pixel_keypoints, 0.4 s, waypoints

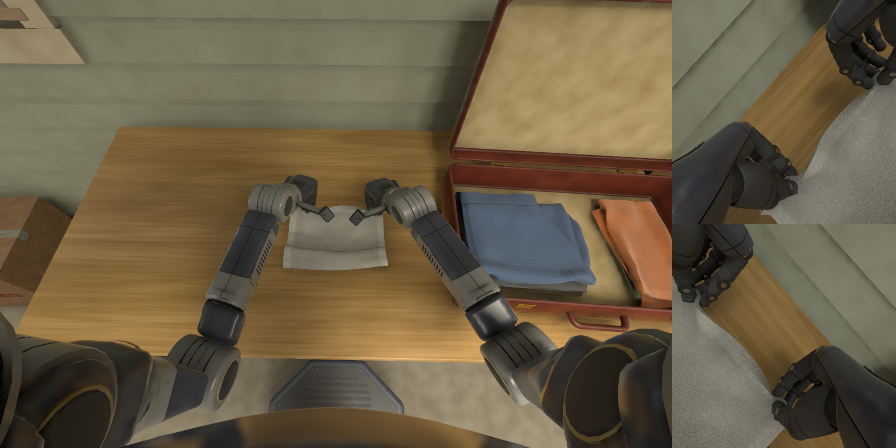R 99 -39 825, 1 42 91, -30 -87 41, 0, tips 16 42 122, 22 58 125, 4 56 124, -12 52 122, -28 54 109. L -71 -47 824, 0 42 91, -32 86 -40, 0, tips 15 -39 126, 21 -53 126, 4 -51 126, -13 -47 122, -28 -49 109. Base. Head 1 60. Camera 1560, 0 -50 -87

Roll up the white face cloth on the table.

R541433536537477528534468529t500508497i499492497m500498499r500500500l500500500 L469428538472473529474463530t502481493i499511496m500506497r500500500l500500500 B500500500 E500499
